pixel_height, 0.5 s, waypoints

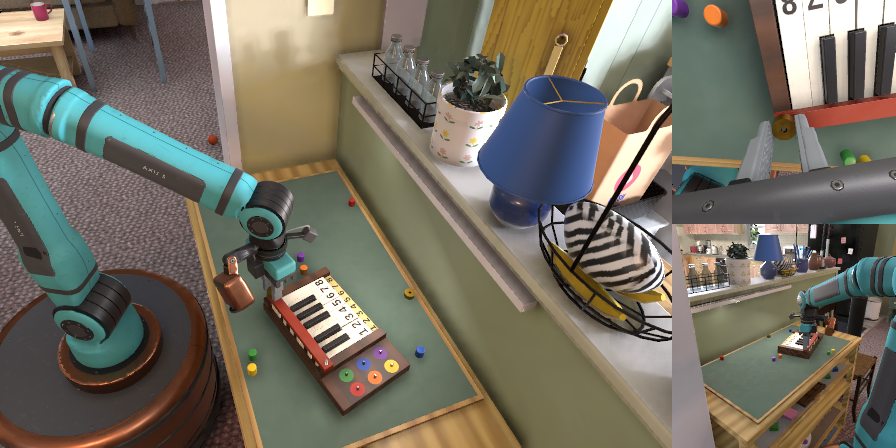R -93 786 627, 0 100 0, 63 0 -78, 24. Camera 863, 4 68 73, 100 -5 0

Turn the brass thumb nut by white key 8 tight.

R272288076500573500495
